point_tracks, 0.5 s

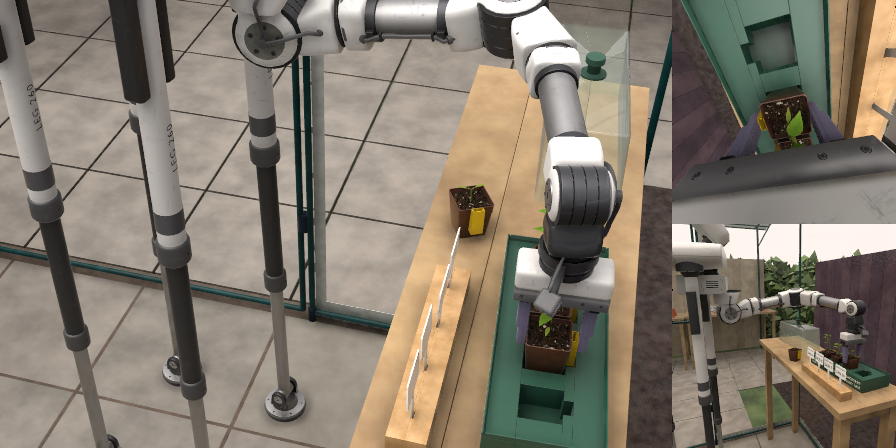R 270 140 1210, 1 77 64, -98 -13 17, 63. Base. Camera 958, 0 -78 -63
0: (565.1, 263.9, 1.133)
1: (585.2, 340.1, 1.203)
2: (517.5, 330.1, 1.217)
base: (0.000, 0.000, 0.000)

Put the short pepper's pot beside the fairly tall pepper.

0: (564.7, 266.3, 1.135)
1: (582.8, 341.8, 1.206)
2: (519.1, 332.5, 1.219)
